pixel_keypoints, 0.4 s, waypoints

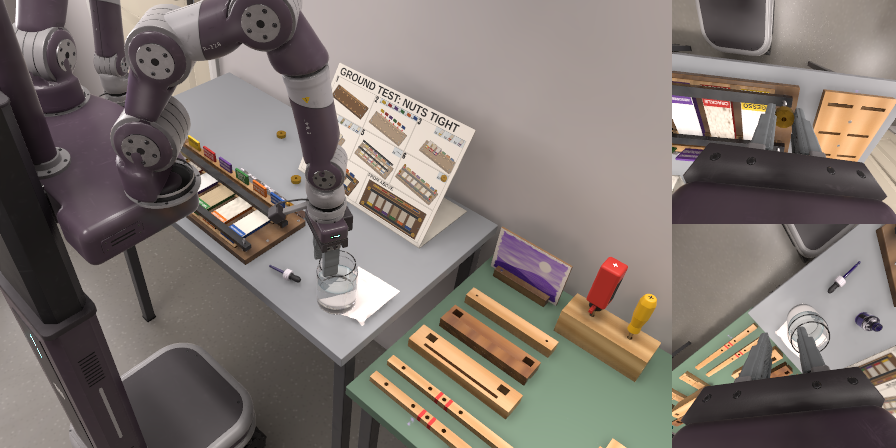R -19 70 1149, -2 73 68, -35 -64 68, 37. L -528 -212 1568, -2 74 68, -67 -51 54, 25. Base. Camera 1828, 2 -74 -68

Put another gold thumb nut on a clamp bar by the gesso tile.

L287321505293375503300385506 B500500500
